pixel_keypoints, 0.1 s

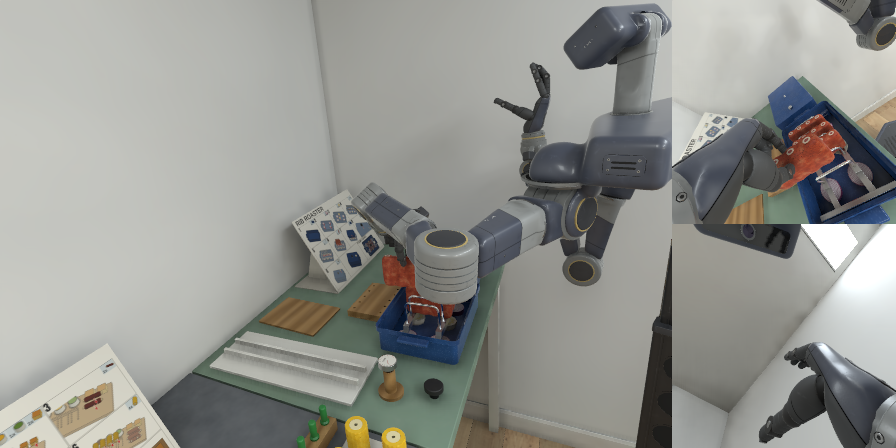R 487 -376 1074, -63 -76 16, 57 -60 -56, 96, tips 15 -12 123, 21 106 124, 4 106 125, -13 107 122, -28 104 102. L 176 92 1023, 17 90 40, -45 43 -78, 6, tips 16 -37 124, 15 -71 125, 6 -45 63, -10 -43 56, -22 -42 51. Base. Camera 694, -13 -94 -33

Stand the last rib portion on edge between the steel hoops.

R708339501659317501694267502t500500500i500500500r500500500 L561489501565554504567549498t502479491i503522494m500500500r500500500l500500500 B473477500
